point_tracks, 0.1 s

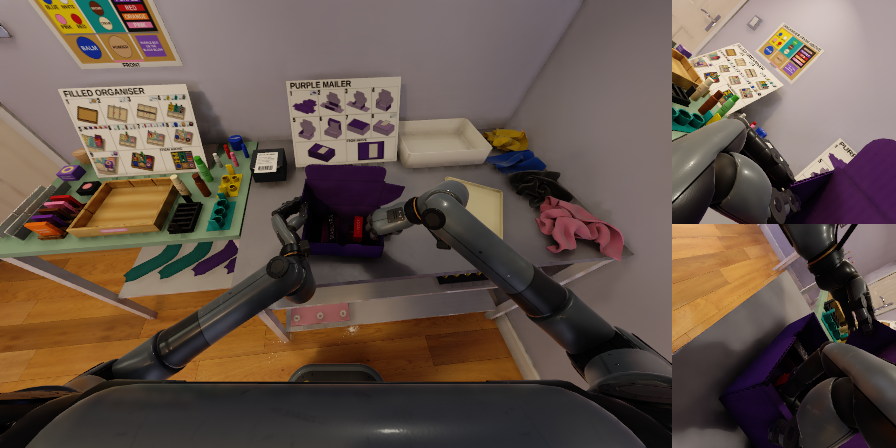R 126 29 646, -2 30 95, -100 5 -4, 3, tips 15 33 123, 24 53 123, 6 52 122, -13 51 119. L -93 -56 600, 43 -68 59, 90 41 -18, 0, tips 18 -37 123, 24 -51 125, 6 -51 124, -13 -49 120. Base. Head 0 53. Camera 591, 0 -61 -79
0: (389.3, 220.1, 0.531)
1: (382.6, 233.0, 0.646)
2: (374.7, 233.4, 0.645)
3: (0.015, 0.033, 0.123)
4: (0.024, 0.053, 0.123)
5: (0.006, 0.052, 0.122)
6: (-0.013, 0.051, 0.119)
10: (273.9, 233.9, 0.529)
11: (303.5, 203.5, 0.598)
12: (297.0, 200.6, 0.602)
13: (0.018, -0.037, 0.123)
14: (0.024, -0.051, 0.125)
15: (0.006, -0.051, 0.124)
16: (-0.013, -0.049, 0.120)
base: (0.000, 0.000, 0.000)
head: (0.000, 0.919)

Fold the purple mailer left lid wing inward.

0: (388.3, 221.5, 0.535)
1: (381.1, 234.4, 0.650)
2: (374.3, 234.7, 0.649)
3: (0.018, 0.070, 0.105)
4: (0.022, 0.032, 0.112)
5: (0.006, 0.039, 0.114)
6: (-0.013, 0.050, 0.119)
10: (265.6, 229.7, 0.533)
11: (300.5, 202.5, 0.598)
12: (294.6, 198.9, 0.603)
13: (0.025, -0.074, 0.103)
14: (0.022, -0.025, 0.110)
15: (0.006, -0.040, 0.118)
16: (-0.013, -0.048, 0.120)
